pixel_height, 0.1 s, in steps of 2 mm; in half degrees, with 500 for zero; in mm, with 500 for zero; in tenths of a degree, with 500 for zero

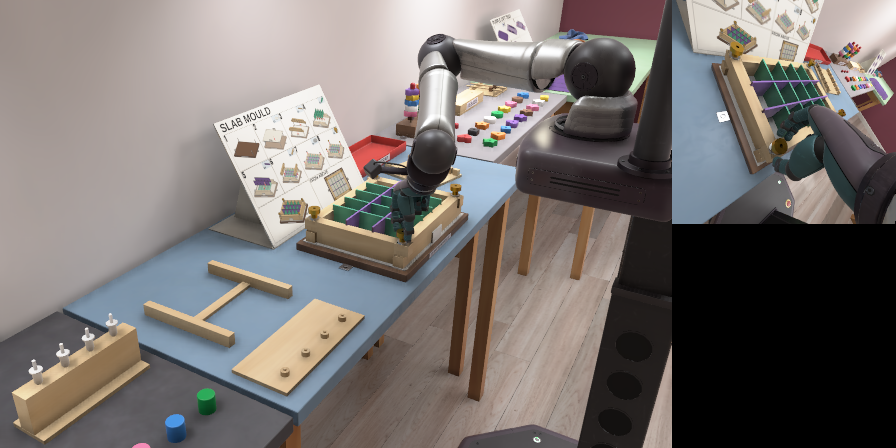R 140 575 1161, -1 100 0, -13 0 99, 32, tips 12 23 124, 24 70 125, 7 71 125, -10 41 58, -22 41 53. Base. Camera 1524, 0 44 90, 100 -1 0

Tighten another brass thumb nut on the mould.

R403229474500500500499t502500500i500501500m500500501r500500504l501499504 B500500500
